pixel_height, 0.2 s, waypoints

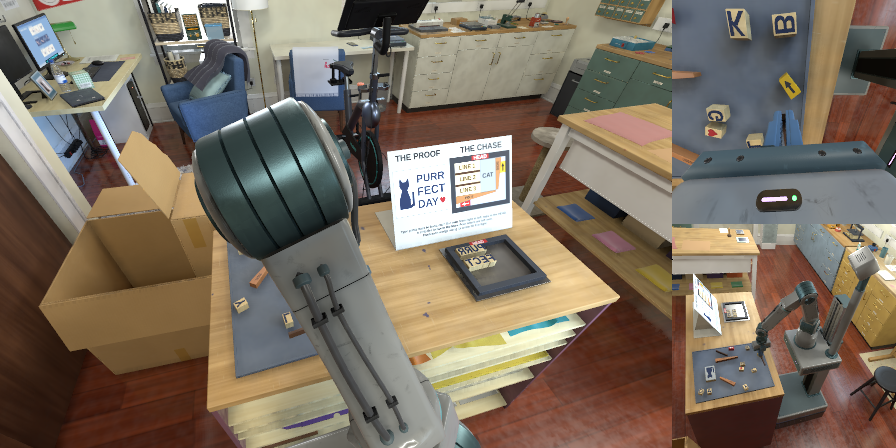R -25 648 395, 0 100 -1, 38 -1 -93, 5. Base. Camera 719, 0 67 75, 100 0 0

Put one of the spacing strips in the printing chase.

R347307077500502500495 B500500500
